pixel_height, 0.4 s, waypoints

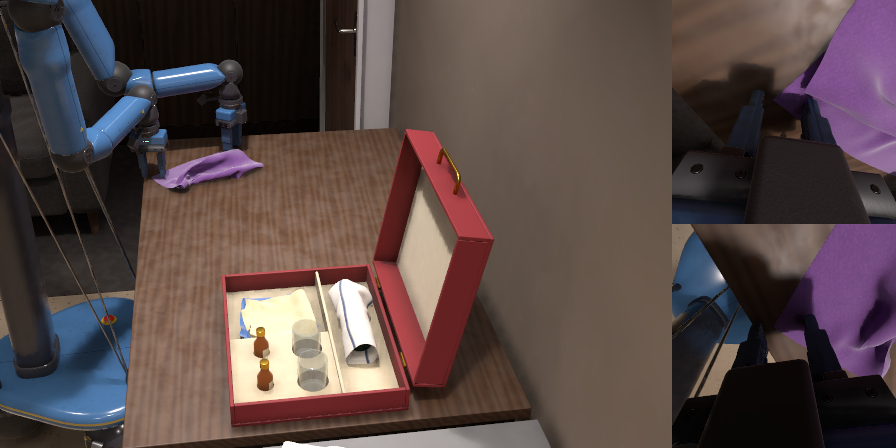R -496 1152 2105, 4 100 0, 100 -4 -5, 41. L -295 1152 2283, -2 100 -3, -41 -4 -91, 41. Base. Camera 1172, 1 53 85, 100 -1 0

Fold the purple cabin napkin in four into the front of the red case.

R153174010 L231146010 B500500500
